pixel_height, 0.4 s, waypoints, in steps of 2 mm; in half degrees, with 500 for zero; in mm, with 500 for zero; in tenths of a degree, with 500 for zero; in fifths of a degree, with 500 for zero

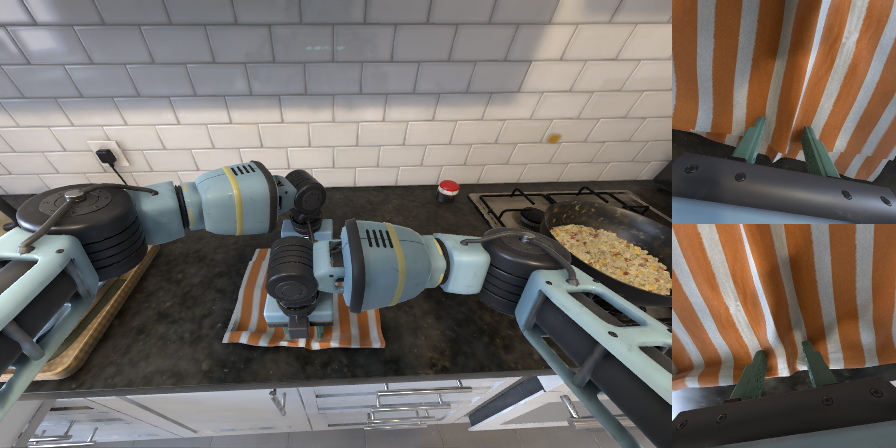R -61 486 221, 0 100 3, 100 0 3, 46. L -63 486 399, 0 100 -3, -100 0 -2, 47. Base. Head 0 42. Camera 1411, 0 67 74, 100 0 0

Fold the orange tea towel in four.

R305331461500500500496 L310262460500500500495
